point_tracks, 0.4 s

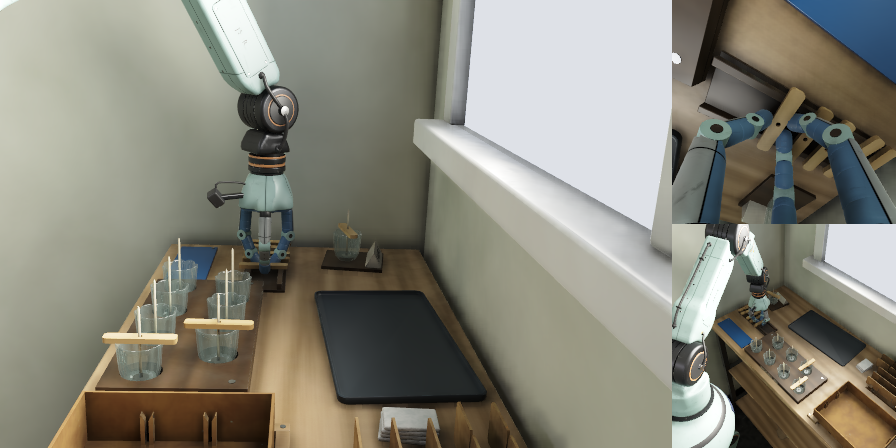R -117 60 1163, -4 97 26, -6 -26 96, 14, tips 0 -22 148, 10 6 148, -10 6 148. Base. Camera 390, 4 -96 -26
0: (265.6, 188.7, 1.132)
1: (264.0, 262.7, 1.146)
2: (264.9, 256.3, 1.179)
3: (0.000, -0.022, 0.148)
4: (0.010, 0.006, 0.148)
5: (-0.010, 0.006, 0.148)
base: (0.000, 0.000, 0.000)

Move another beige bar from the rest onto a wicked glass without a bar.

0: (264.4, 163.7, 1.114)
1: (262.9, 239.0, 1.129)
2: (263.7, 233.5, 1.160)
3: (0.000, -0.019, 0.147)
4: (0.010, 0.005, 0.148)
